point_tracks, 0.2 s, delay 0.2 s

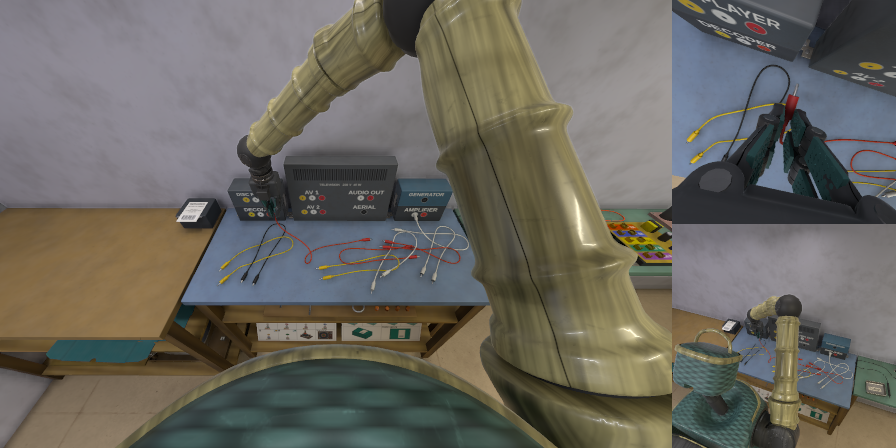R -213 -51 775, 1 61 79, 100 -1 -1, 11. Base. Head 0 46. Camera 682, 0 -70 -72
0: (264.6, 182.2, 0.680)
1: (269.1, 208.4, 0.775)
2: (278.0, 208.3, 0.775)
base: (0.000, 0.000, 0.000)
head: (-0.003, 0.801)

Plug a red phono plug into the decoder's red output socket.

0: (256.2, 203.7, 0.749)
1: (262.6, 225.1, 0.844)
2: (267.9, 225.1, 0.844)
